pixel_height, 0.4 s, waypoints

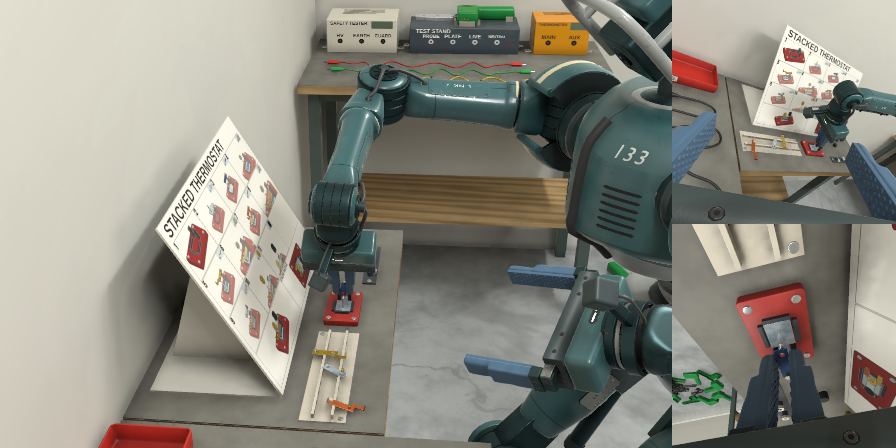R -3 702 1142, 4 91 42, -99 0 11, 11. L 160 485 718, -78 23 58, 48 -37 79, 110. Base. Camera 754, -1 46 89, 100 2 0

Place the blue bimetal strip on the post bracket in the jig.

R342289044500500500499
